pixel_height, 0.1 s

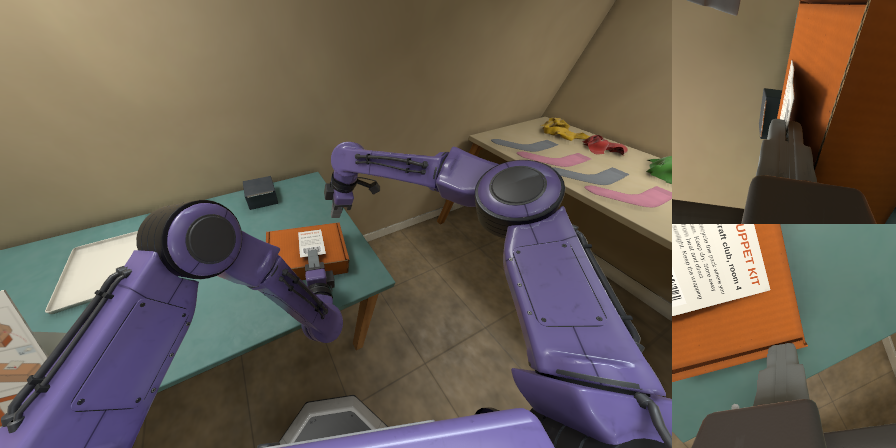R 0 488 509, -16 98 12, -13 -14 98, 0. L -68 545 391, -18 13 98, 2 99 -12, 0. Base. Camera 637, 0 73 69, 100 0 0

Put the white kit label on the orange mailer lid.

R335212149500500500501 L312255090500500500499 B500500500
